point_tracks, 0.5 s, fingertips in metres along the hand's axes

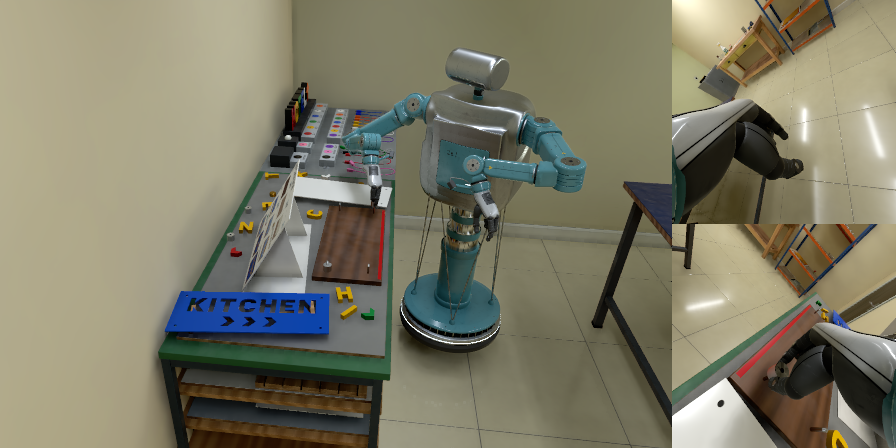R 144 -83 1975, -2 86 50, 5 50 -86, 9, tips 15 30 124, 16 63 125, 6 45 63. L 477 31 1721, -2 86 50, -45 -46 76, 24, tips 16 -19 125, 15 -74 126, 7 -43 74. Base. Camera 1820, 2 -86 -50
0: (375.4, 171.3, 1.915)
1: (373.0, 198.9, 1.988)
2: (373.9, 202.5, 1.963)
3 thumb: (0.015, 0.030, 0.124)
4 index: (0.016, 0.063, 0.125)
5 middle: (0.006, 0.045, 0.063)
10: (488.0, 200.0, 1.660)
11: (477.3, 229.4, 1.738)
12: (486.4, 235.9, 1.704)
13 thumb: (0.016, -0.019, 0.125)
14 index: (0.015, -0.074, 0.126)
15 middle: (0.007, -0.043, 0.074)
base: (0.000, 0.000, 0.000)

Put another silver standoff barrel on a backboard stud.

0: (375.3, 172.7, 1.918)
1: (373.1, 200.8, 1.987)
2: (373.7, 203.3, 1.969)
3 thumb: (0.018, 0.045, 0.120)
4 index: (0.018, 0.048, 0.120)
10: (488.0, 200.0, 1.660)
11: (477.2, 229.4, 1.738)
12: (486.4, 235.9, 1.704)
15 middle: (0.007, -0.044, 0.073)
